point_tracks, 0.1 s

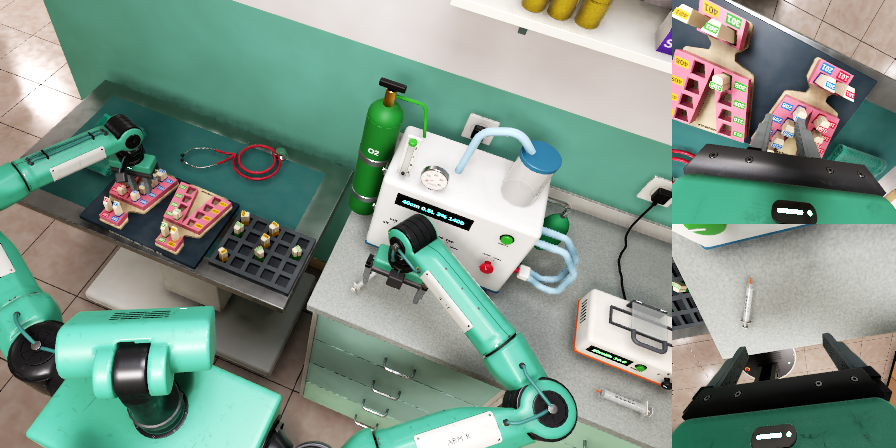R 125 145 1138, -11 58 81, 93 36 -13, 110. L -545 -103 1409, -10 58 81, -98 -20 2, 33. Camera 1248, 11 -58 -81
0: (401.9, 259.4, 1.041)
1: (363.6, 276.4, 1.146)
2: (417.7, 297.8, 1.129)
10: (130.7, 156.5, 1.313)
11: (131.2, 184.3, 1.410)
12: (149.4, 187.9, 1.409)

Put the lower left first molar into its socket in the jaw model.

0: (402.0, 259.5, 1.041)
1: (363.7, 276.4, 1.147)
2: (417.7, 297.8, 1.130)
10: (148.4, 161.7, 1.307)
11: (147.2, 190.8, 1.401)
12: (166.7, 191.2, 1.407)
